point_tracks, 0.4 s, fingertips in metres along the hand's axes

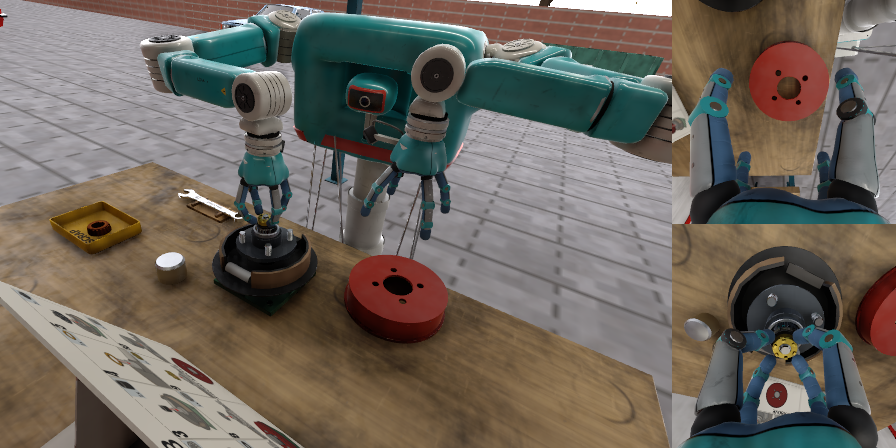R -133 -16 632, -9 84 53, 59 47 -65, 31, tips 0 -23 122, 22 0 122, 0 22 122, -22 0 122. L 119 -26 573, -9 84 53, -22 -54 81, 126, tips 0 73 123, 72 0 123, 0 -72 123, -73 0 123. Base. Camera 488, 9 -85 -53
0: (262.6, 152.9, 0.569)
1: (257.6, 208.2, 0.649)
2: (270.2, 220.8, 0.615)
3 thumb: (0.000, -0.023, 0.122)
4 index: (0.022, 0.000, 0.122)
5 middle: (0.000, 0.022, 0.122)
6 ring: (-0.022, 0.000, 0.122)
10: (422.1, 138.7, 0.510)
11: (390.3, 188.3, 0.633)
12: (424.6, 232.0, 0.514)
13 thumb: (0.000, 0.073, 0.123)
14 index: (0.072, 0.000, 0.123)
15 middle: (0.000, -0.072, 0.123)
16 ring: (-0.073, 0.000, 0.123)
base: (0.000, 0.000, 0.000)

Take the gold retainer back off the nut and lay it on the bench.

0: (225.9, 147.9, 0.561)
1: (227.0, 199.9, 0.656)
2: (235.0, 222.6, 0.592)
3 thumb: (0.000, -0.039, 0.123)
4 index: (0.039, 0.000, 0.123)
5 middle: (0.000, 0.040, 0.123)
6 ring: (-0.040, 0.000, 0.123)
10: (422.1, 138.7, 0.510)
11: (390.3, 188.3, 0.633)
12: (424.7, 232.0, 0.514)
13 thumb: (0.000, 0.073, 0.124)
14 index: (0.072, 0.000, 0.124)
15 middle: (0.000, -0.072, 0.124)
16 ring: (-0.073, 0.000, 0.124)
